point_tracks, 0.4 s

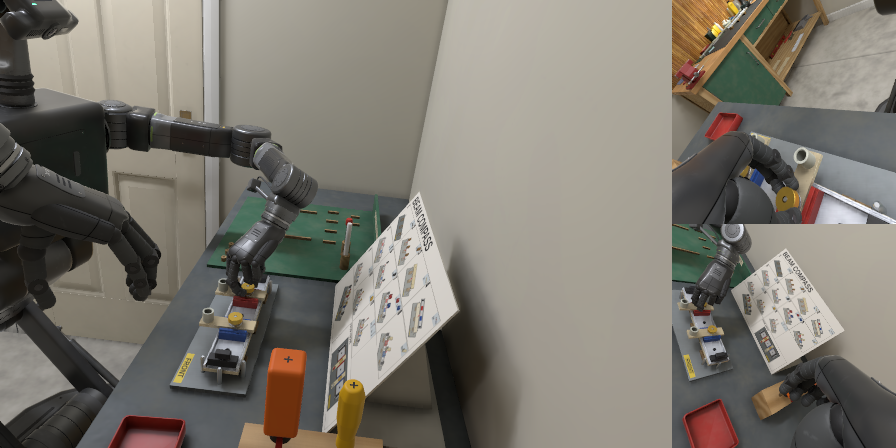R -248 64 459, -11 90 43, 84 -15 52, 64, tips 14 7 124, 21 86 126, 4 87 126, -13 87 122, -27 89 109. L -181 123 905, -11 90 42, 65 -26 71, 16, tips 14 -28 124, 24 -56 125, 6 -61 125, -11 -43 56, -22 -42 51. Base. Camera 593, 11 -90 -43
0: (74.8, 174.6, 0.408)
1: (42.3, 295.3, 0.437)
2: (135.4, 277.0, 0.481)
3: (0.014, 0.007, 0.124)
4: (0.021, 0.086, 0.126)
5: (0.004, 0.087, 0.126)
6: (-0.013, 0.087, 0.122)
7: (-0.027, 0.089, 0.109)
10: (246.3, 231.0, 0.854)
11: (251.9, 281.1, 0.918)
12: (237.8, 287.5, 0.893)
13: (0.014, -0.028, 0.124)
14: (0.024, -0.056, 0.125)
15: (0.006, -0.061, 0.125)
16: (-0.011, -0.043, 0.056)
17: (-0.022, -0.042, 0.051)
base: (0.000, 0.000, 0.000)

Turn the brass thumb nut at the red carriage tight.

0: (74.5, 174.9, 0.407)
1: (42.2, 295.7, 0.437)
2: (135.1, 277.4, 0.481)
3: (0.015, 0.007, 0.124)
5: (0.004, 0.087, 0.125)
6: (-0.013, 0.087, 0.121)
10: (247.1, 231.1, 0.853)
11: (251.5, 280.6, 0.918)
12: (239.8, 288.2, 0.890)
13: (0.014, -0.027, 0.124)
14: (0.024, -0.058, 0.125)
15: (0.006, -0.062, 0.125)
16: (-0.010, -0.043, 0.056)
17: (-0.021, -0.041, 0.051)
